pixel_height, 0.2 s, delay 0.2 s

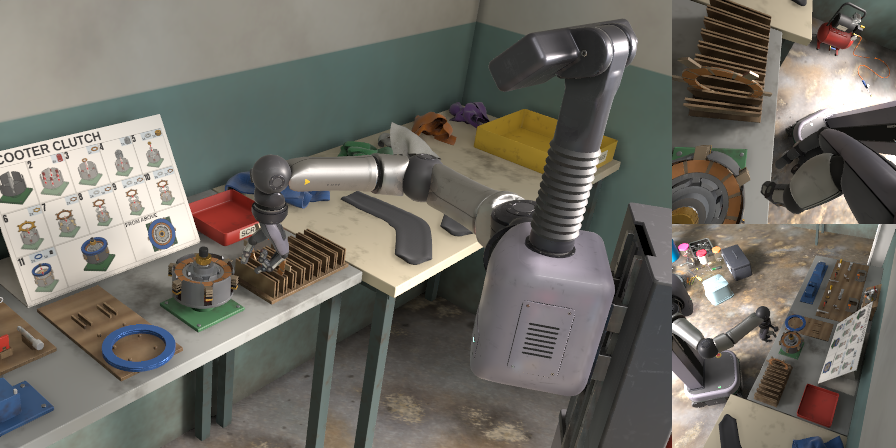R -82 792 1310, -59 81 -1, 81 58 7, 10, tips 13 23 104, 13 56 106, 5 37 62, -8 34 55. Base. Camera 919, 5 47 88, 100 -10 0

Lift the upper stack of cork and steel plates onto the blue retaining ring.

R245272100498528517501t500500500i500500500m500500499r500500500 B500500500
